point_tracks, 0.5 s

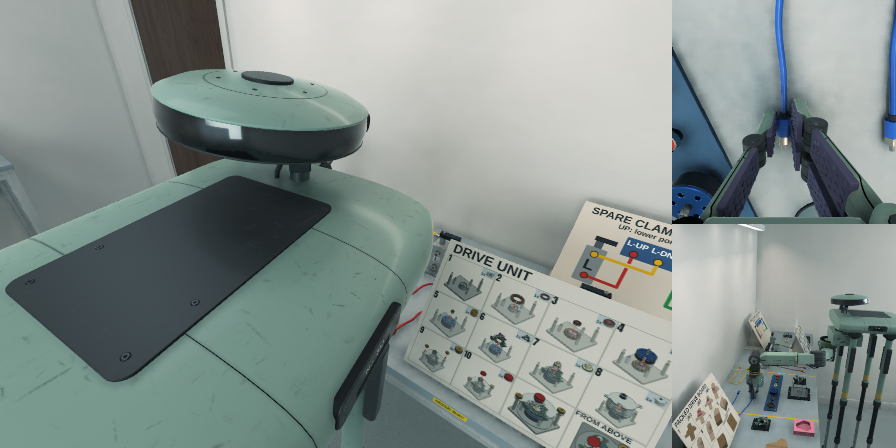R -56 -33 1254, -3 84 55, 78 -32 53, 14. Base. Camera 681, 2 -84 -55
0: (320.4, 186.2, 1.188)
1: (316.8, 215.8, 1.245)
2: (323.9, 213.0, 1.263)
base: (0.000, 0.000, 0.000)

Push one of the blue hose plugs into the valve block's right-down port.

0: (320.7, 174.9, 1.178)
1: (316.8, 205.1, 1.235)
2: (323.6, 204.0, 1.244)
